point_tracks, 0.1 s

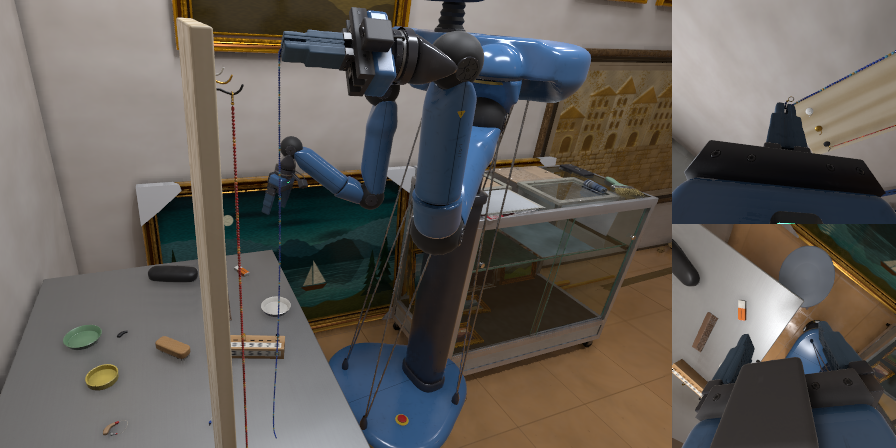R -217 -62 1519, -31 86 41, 40 -27 87, 94. L -53 -214 522, -96 3 -28, 10 97 -24, 2. Camera 823, 6 -90 -44
0: (282.3, 174.8, 1.471)
1: (264.6, 209.4, 1.469)
2: (281.7, 201.9, 1.569)
10: (383.1, 54.2, 0.555)
11: (291.8, 54.4, 0.519)
12: (290.4, 38.3, 0.525)

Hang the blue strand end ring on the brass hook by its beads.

0: (282.3, 174.7, 1.471)
1: (264.6, 209.3, 1.470)
2: (281.7, 201.8, 1.569)
10: (390.2, 55.3, 0.517)
11: (293.4, 61.0, 0.480)
12: (290.9, 40.0, 0.484)
